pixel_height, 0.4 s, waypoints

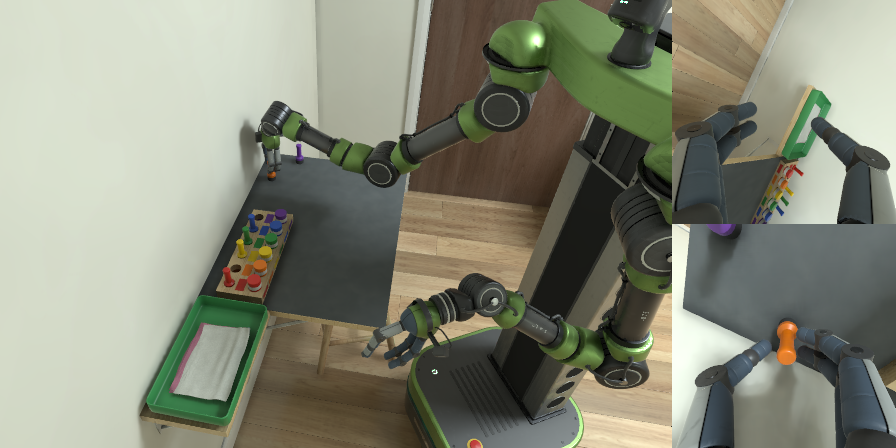R -216 986 1321, -8 100 2, 40 5 -91, 28, tips 0 -23 146, 12 22 146, -12 22 147. L 92 883 545, -67 71 -23, -67 -71 -23, 60, tips 0 39 145, 12 -38 146, -12 -38 147. Base. Camera 1045, 0 69 72, 100 0 0

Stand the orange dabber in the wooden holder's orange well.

R269164059500500500489t500507500i500494500m500493500 L380354162500500500501t500500500i500500500m500500500 B500500500
